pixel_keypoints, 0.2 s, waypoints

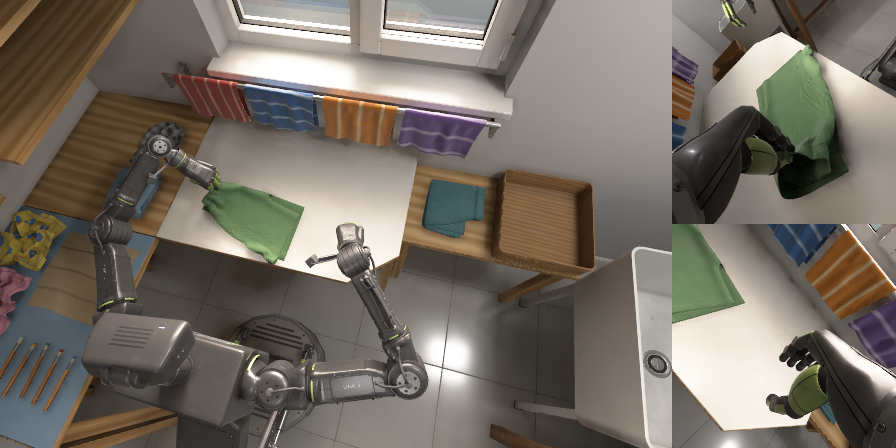R 28 66 1004, 6 37 93, -9 -92 38, 50, tips 15 14 124, 21 79 125, 4 79 125, -12 80 122, -27 82 109. L -440 -120 1171, 6 39 92, -94 -30 18, 0, tips 12 -42 124, 21 -51 126, 4 -52 125, -12 -47 122, -27 -49 109. Base. Camera 1887, -7 -39 -92

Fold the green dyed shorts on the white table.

R507510500509545502507517498t500500500i500501500m499501500r500500500l500500500 L359423517371449516376451516t509455471i497527485m501514493r500500500l500500500
